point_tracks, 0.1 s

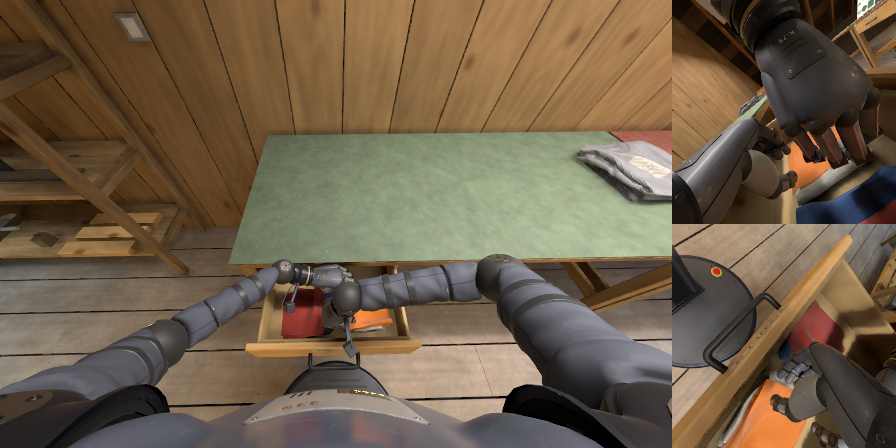R 32 300 688, 49 44 75, -87 32 37, 24, tips 15 28 125, 21 66 126, 4 66 125, -13 67 122, -27 69 109. L 30 224 747, 49 54 68, -87 32 38, 24, tips 15 -27 124, 21 -67 125, 4 -66 125, -13 -67 121, -28 -69 110. Base. Head 0 52. Camera 1453, 0 -62 -79
0: (325.1, 315.6, 0.597)
1: (351.8, 319.7, 0.679)
2: (339.1, 321.9, 0.696)
3: (0.015, 0.028, 0.125)
4: (0.021, 0.066, 0.126)
5: (0.004, 0.066, 0.125)
6: (-0.013, 0.067, 0.122)
7: (-0.027, 0.069, 0.109)
10: (325.1, 276.8, 0.665)
11: (338.2, 291.5, 0.756)
12: (349.9, 288.8, 0.739)
13: (0.015, -0.027, 0.124)
14: (0.021, -0.067, 0.125)
15: (0.004, -0.066, 0.125)
16: (-0.013, -0.067, 0.121)
17: (-0.028, -0.069, 0.110)
base: (0.000, 0.000, 0.000)
head: (0.000, 0.907)

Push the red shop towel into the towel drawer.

0: (321.3, 311.6, 0.567)
1: (347.9, 316.8, 0.652)
2: (334.4, 318.9, 0.667)
3: (0.015, 0.027, 0.124)
4: (0.021, 0.067, 0.125)
5: (0.004, 0.067, 0.125)
6: (-0.012, 0.067, 0.121)
10: (322.3, 270.9, 0.635)
11: (334.2, 287.3, 0.727)
12: (346.6, 284.6, 0.712)
15: (0.004, -0.067, 0.125)
